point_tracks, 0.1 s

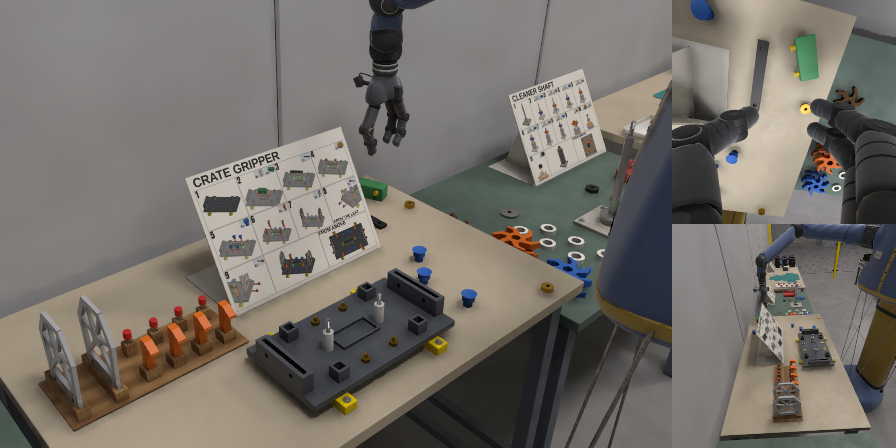R 115 -205 1803, 0 86 51, 64 -39 66, 58, tips 0 -41 177, 15 39 178, -15 40 179. Base. Camera 919, 1 -86 -50
0: (383.0, 94.7, 1.742)
1: (371.8, 145.5, 1.777)
2: (390.4, 135.7, 1.828)
3: (0.000, -0.041, 0.177)
4: (0.015, 0.039, 0.178)
5: (-0.015, 0.040, 0.179)
base: (0.000, 0.000, 0.000)

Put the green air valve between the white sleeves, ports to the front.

0: (376.3, 99.2, 1.797)
1: (367.2, 148.8, 1.830)
2: (381.4, 138.0, 1.888)
4: (0.015, 0.040, 0.179)
5: (-0.015, 0.040, 0.178)
